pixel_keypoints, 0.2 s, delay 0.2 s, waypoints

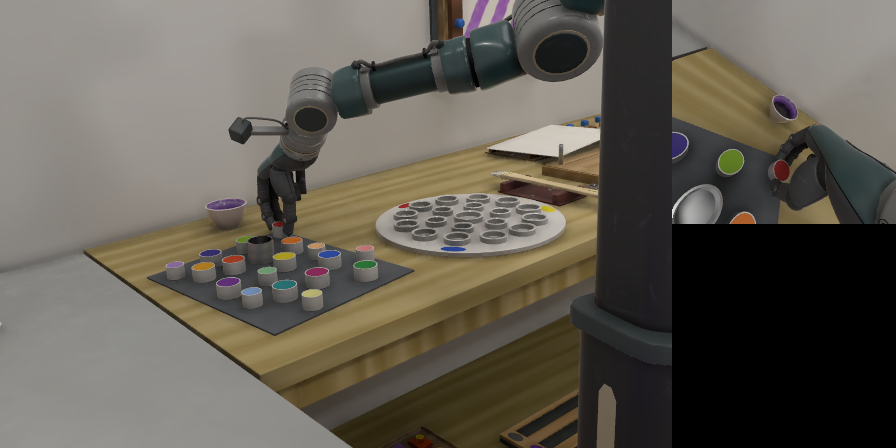R -83 -1 1145, 7 95 31, -50 -24 83, 24, tips 15 27 124, 24 66 125, 6 66 125, -10 40 64, -21 39 58. Base. Camera 372, -7 -95 -31

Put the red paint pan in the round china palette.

R444346493455466498447459488t502520494i499490497m500490497r500500497l501500497 B500499500
